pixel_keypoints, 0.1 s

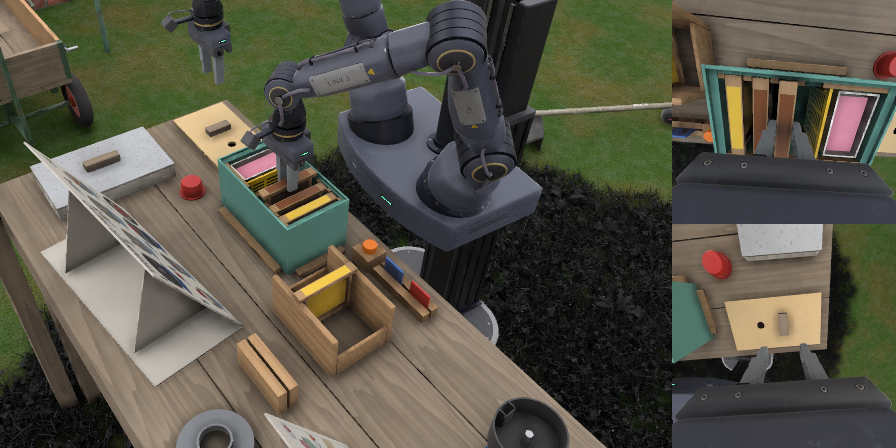R -281 -346 1556, -4 71 71, -61 -58 54, 45. L -97 -87 1365, -4 71 71, -61 -58 54, 21. Base. Camera 1049, 4 -71 -71

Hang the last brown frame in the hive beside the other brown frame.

R372202500 L451365502446429501456443503 B500500500
